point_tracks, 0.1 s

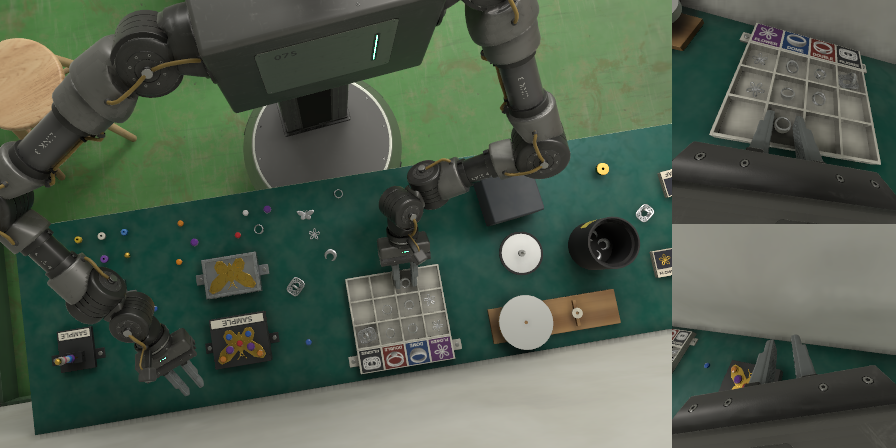R -298 332 1181, 40 76 51, -87 50 -5, 22. L 162 133 1326, 12 81 58, -99 16 -1, 28. Base. Camera 1354, 0 -11 -99
0: (157.9, 346.2, 1.119)
1: (199.5, 378.6, 1.182)
2: (181.5, 389.1, 1.180)
10: (402.0, 239.3, 1.256)
11: (394.6, 281.9, 1.325)
12: (414.8, 278.7, 1.326)
base: (0.000, 0.000, 0.000)

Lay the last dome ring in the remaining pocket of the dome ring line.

0: (158.0, 346.2, 1.119)
1: (199.6, 378.6, 1.182)
2: (181.7, 389.1, 1.180)
10: (402.2, 239.1, 1.252)
11: (392.8, 282.2, 1.320)
12: (416.9, 278.4, 1.321)
